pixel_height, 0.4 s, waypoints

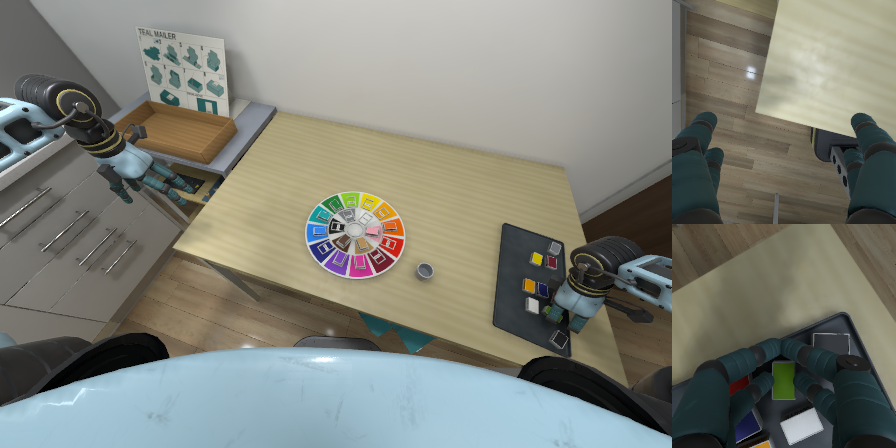R 554 582 91, 28 90 -32, -75 0 -66, 0, tips 19 -9 127, 19 4 126, -19 16 130, -19 -17 130. L -423 416 340, 0 100 0, 100 0 -5, 112, tips 19 66 131, 19 -66 131, -19 -66 131, -19 66 131. Base. Camera 611, 0 85 52, 100 0 0

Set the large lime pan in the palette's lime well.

R568316041500500500518t500491504i500513505m500501501r500500501 L157193195 B500500500
